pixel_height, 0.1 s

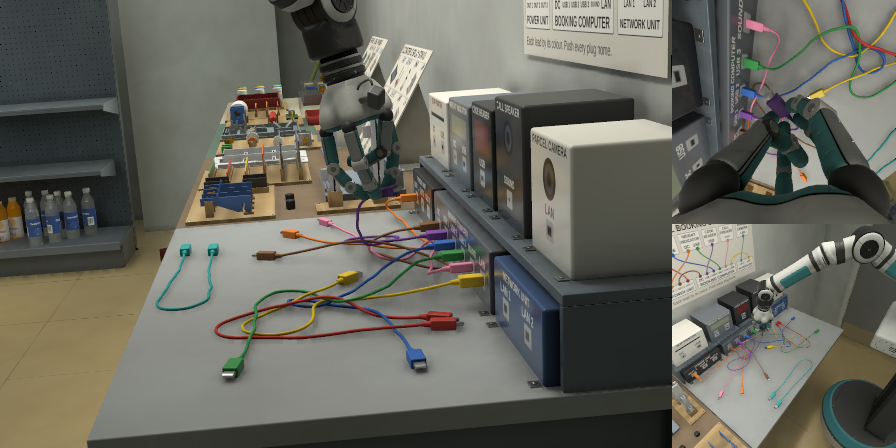R 41 243 1242, 23 97 -7, -78 23 58, 30, tips 0 28 100, 14 -3 149, 12 16 147, -12 17 146, -14 -3 148. Base. Camera 379, -2 23 97, 100 7 0

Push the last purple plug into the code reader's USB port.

R397176145494460497500i489501495m500500500r500501501l511502494 B500500500
